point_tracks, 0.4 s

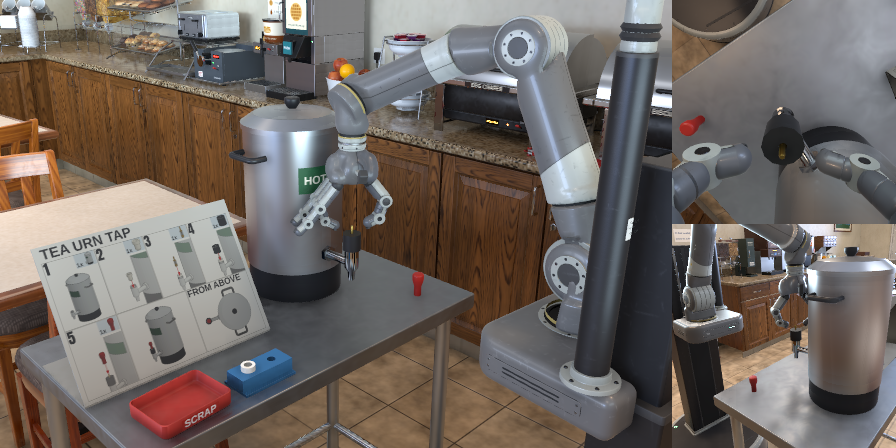R 34 3 1562, 0 94 35, -99 6 -16, 52, tips 0 -39 162, 30 119 162, 0 37 164, -30 119 162. Camera 759, 0 -94 -35
0: (350.9, 171.9, 1.521)
1: (366.6, 223.4, 1.568)
2: (334.3, 225.4, 1.557)
3: (0.000, -0.039, 0.162)
4: (0.030, 0.119, 0.162)
5: (0.000, 0.037, 0.164)
6: (-0.030, 0.119, 0.162)

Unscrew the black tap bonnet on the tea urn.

0: (351.6, 176.0, 1.524)
1: (367.0, 227.3, 1.572)
2: (334.7, 229.2, 1.560)
3: (0.000, -0.039, 0.161)
4: (0.030, 0.124, 0.157)
6: (-0.030, 0.124, 0.157)
